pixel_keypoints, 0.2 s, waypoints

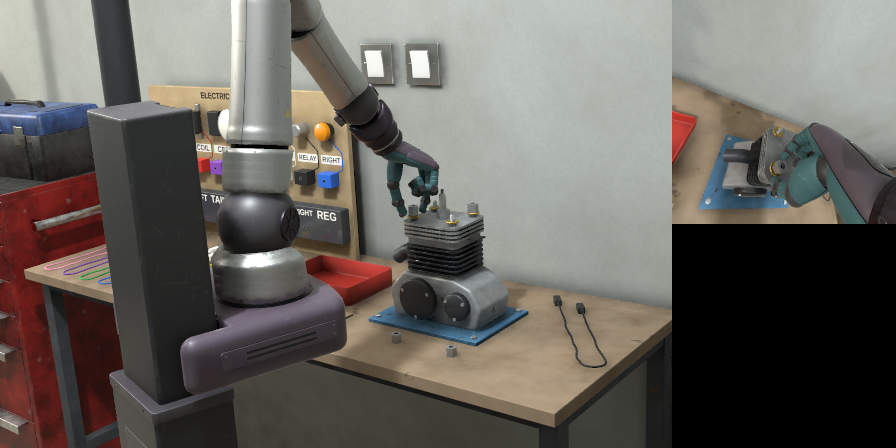R 140 -30 1725, 7 96 25, 88 -18 45, 15, tips 15 26 124, 16 68 126, 6 44 74, -10 41 66, -21 39 59. Base. Camera 1451, -7 -96 -26

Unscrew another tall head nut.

R572377500568474509583475492t500500500i500500500m500500500r500500499l499500500 B500501500
